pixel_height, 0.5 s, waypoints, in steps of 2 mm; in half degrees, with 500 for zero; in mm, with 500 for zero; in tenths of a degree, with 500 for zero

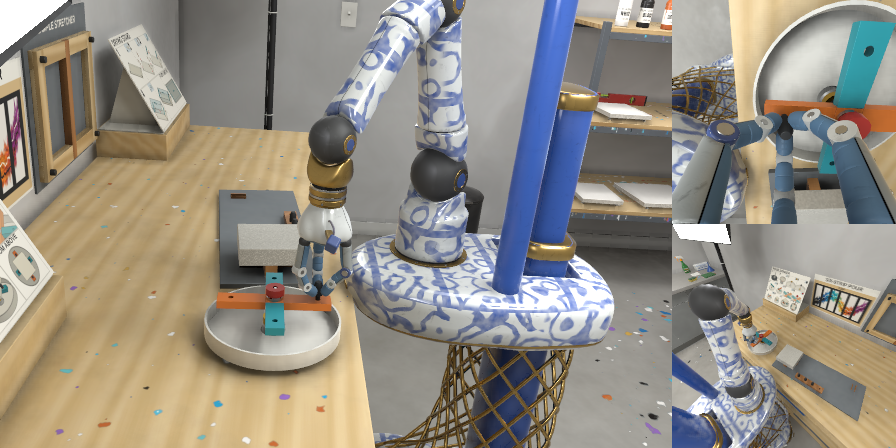R 12 514 980, -1 100 -2, -93 -1 37, 9, tips 0 -11 146, 11 7 146, -11 7 146. Base. Camera 1475, 3 38 93, 100 -8 0

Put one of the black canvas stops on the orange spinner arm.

R318292474500500500516t500524484i468481472m532482472 B500500500
